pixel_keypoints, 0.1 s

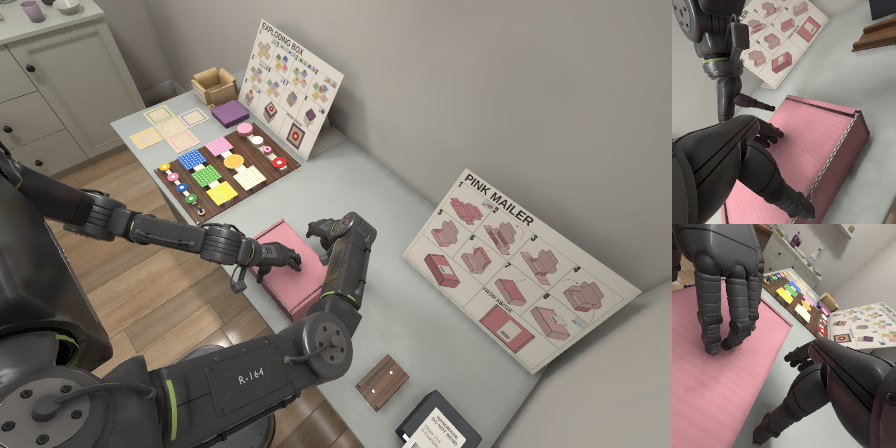R -40 60 911, -5 56 82, -63 -66 41, 81, tips 12 -11 103, 17 89 104, 3 90 105, -11 90 102, -24 88 86. L -140 122 852, -4 56 83, -92 30 -24, 81, tips 12 10 103, 18 -89 104, 2 -90 105, -11 -90 102, -24 -87 86. Base. Camera 858, 5 -57 -82

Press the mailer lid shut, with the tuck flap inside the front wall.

R485494500t500500500i500499500m500500500r500499500l500500500 L437538501424583501460565500t500500501i500500500m501500500r500500500l500499499 B500500500
